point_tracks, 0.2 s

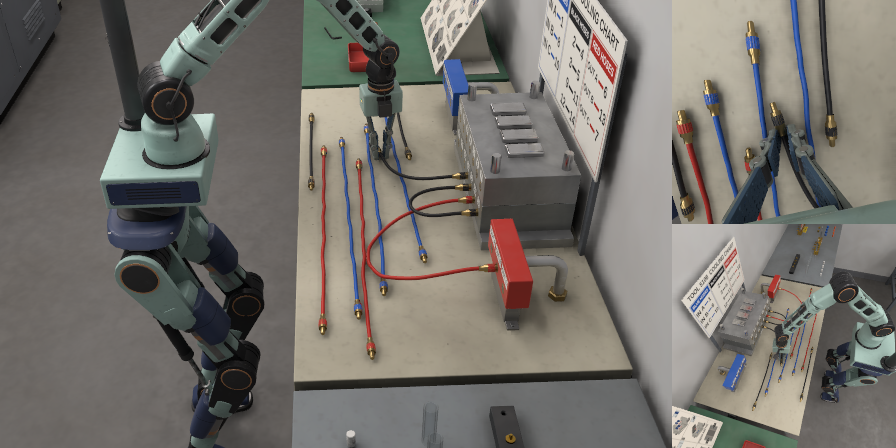R 114 -187 1986, 3 77 63, 98 -15 13, 14. Base. Camera 1095, -3 -79 -61
0: (379.8, 108.7, 1.910)
1: (373.2, 150.5, 1.983)
2: (386.0, 148.7, 1.988)
base: (0.000, 0.000, 0.000)

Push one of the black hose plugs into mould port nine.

0: (379.8, 108.7, 1.910)
1: (375.8, 150.1, 1.984)
2: (383.5, 149.0, 1.987)
